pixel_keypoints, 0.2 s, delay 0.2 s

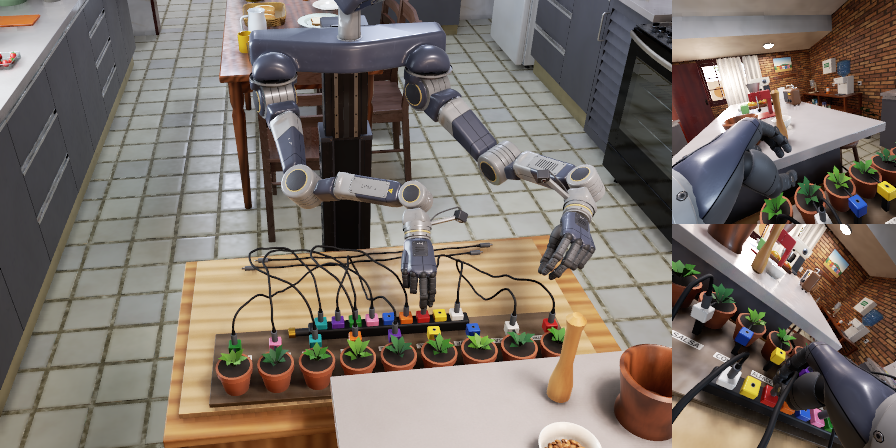R 203 172 1541, 3 94 34, -3 34 -94, 0, tips 16 44 123, 24 52 126, 6 59 126, -10 43 57, -21 41 52. L 433 94 1403, -52 85 7, -4 -11 99, 26, tips 15 -26 124, 24 -67 125, 6 -67 125, -10 -40 66, -21 -39 60. Base. Camera 1125, -2 -83 -56

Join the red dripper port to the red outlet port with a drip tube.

R587549507586617508586624509t499503499i499496499m500492497r500499501l501500501 L740494499704564502713571497t500499500i500501500m500500500r500500499l501500499 B500500500
